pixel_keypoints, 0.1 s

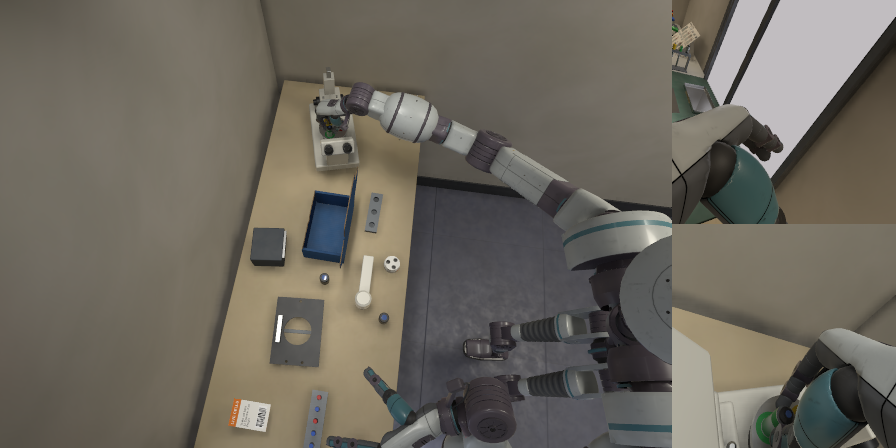R -25 -362 1669, 1 38 92, -84 -50 22, 8, tips 19 37 153, 26 75 155, 9 56 87. L 35 361 868, -76 -22 61, 49 -82 31, 119, tips 21 14 152, 30 -130 154, 6 -130 154. Base. Camera 1518, -2 -38 -92

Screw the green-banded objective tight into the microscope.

R491325500494357501490354499t505500500i498501500m500500499 L569821500 B500500500
